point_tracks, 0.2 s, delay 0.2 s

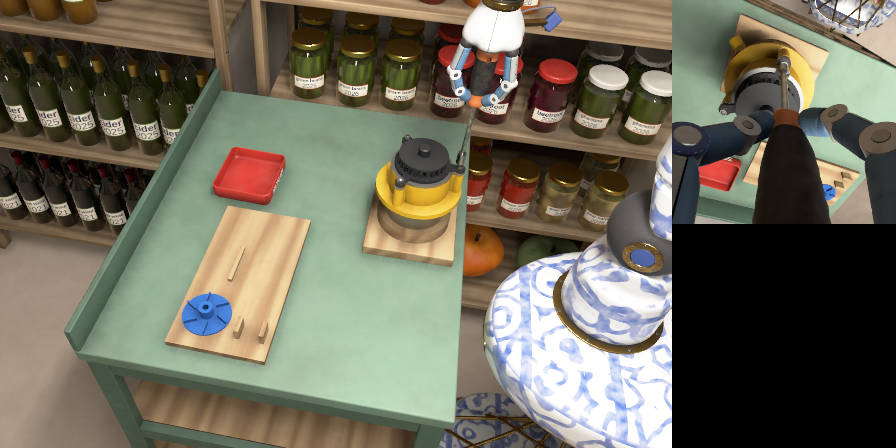R 224 -209 958, -5 69 73, -31 68 -66, 19, tips 0 -15 145, 16 10 146, -15 9 146. Base. Camera 879, 3 -68 -73
0: (495.3, 20.3, 0.871)
1: (478.7, 84.3, 0.971)
2: (474.8, 97.4, 0.945)
3: (0.000, -0.015, 0.145)
4: (0.016, 0.010, 0.146)
5: (-0.015, 0.009, 0.146)
base: (0.000, 0.000, 0.000)

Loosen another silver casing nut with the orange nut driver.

0: (497.0, 20.6, 0.867)
1: (484.1, 89.3, 0.959)
2: (470.6, 91.0, 0.954)
3: (0.001, -0.004, 0.140)
4: (-0.010, 0.000, 0.131)
5: (0.012, 0.001, 0.130)
